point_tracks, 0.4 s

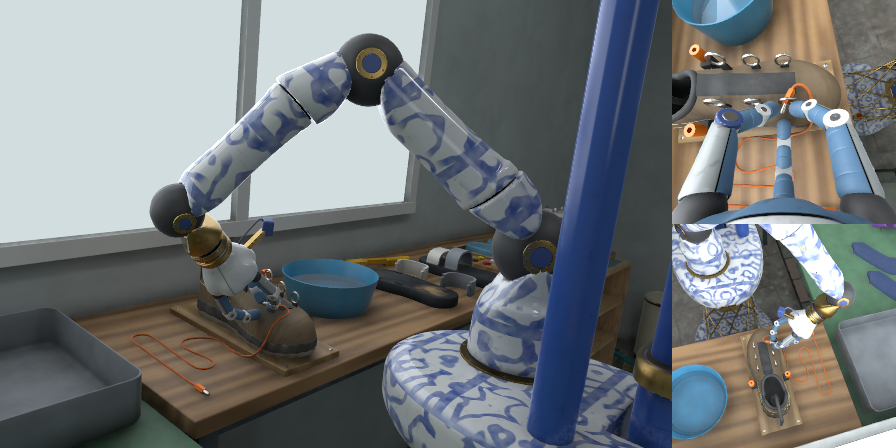R -126 137 960, 36 62 70, 21 67 -71, 16, tips 0 -15 147, 14 8 147, -14 8 147. Base. Camera 431, 9 -97 -20
0: (224.5, 263.5, 0.876)
1: (258.8, 295.9, 0.973)
2: (261.3, 312.2, 0.947)
3: (0.000, -0.015, 0.147)
4: (0.014, 0.008, 0.147)
5: (-0.014, 0.008, 0.147)
base: (0.000, 0.000, 0.000)

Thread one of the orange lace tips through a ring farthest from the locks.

0: (225.5, 264.1, 0.878)
1: (260.0, 298.9, 0.970)
2: (261.8, 309.9, 0.953)
3: (0.000, -0.010, 0.146)
4: (0.009, 0.005, 0.146)
5: (-0.008, 0.005, 0.147)
